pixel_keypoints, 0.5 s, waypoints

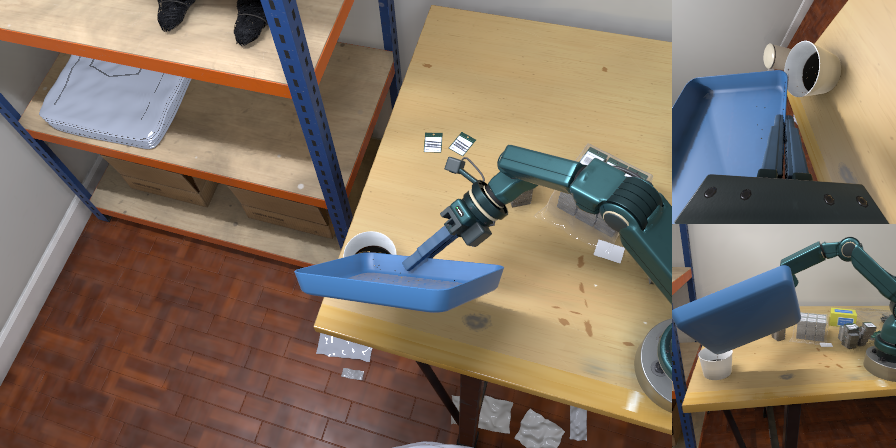R 125 63 1199, -67 61 42, 59 11 80, 3. Camera 1220, -14 -45 -88

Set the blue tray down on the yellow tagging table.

R655469473607542495610534492
